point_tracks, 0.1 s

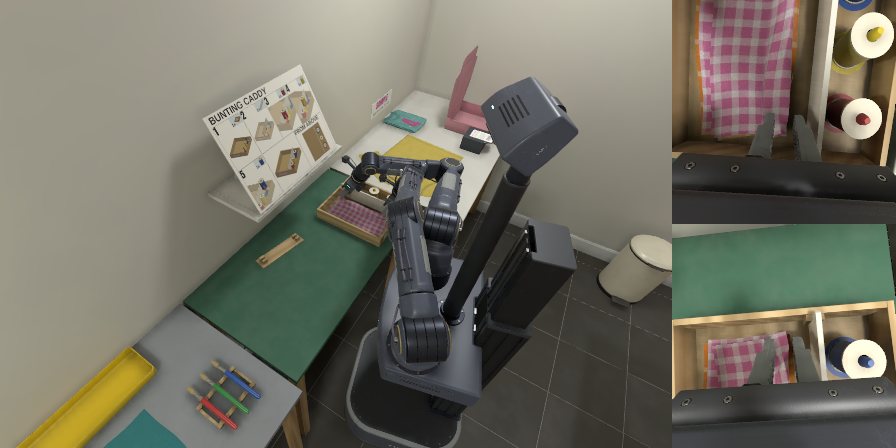R 37 -136 1520, -42 42 80, 54 -59 60, 20. L 207 -54 1448, -30 52 80, 54 -60 59, 20. Base. Camera 1065, 2 -69 -72
0: (356.5, 176.9, 1.424)
1: (341.0, 194.1, 1.508)
2: (345.9, 189.2, 1.532)
10: (398.2, 192.7, 1.352)
11: (387.5, 207.1, 1.460)
12: (383.1, 212.8, 1.436)
base: (0.000, 0.000, 0.000)

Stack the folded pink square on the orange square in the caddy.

0: (355.5, 171.6, 1.392)
1: (337.4, 192.2, 1.465)
2: (347.3, 182.1, 1.512)
10: (398.1, 187.5, 1.321)
11: (389.4, 199.9, 1.441)
12: (380.4, 211.3, 1.393)
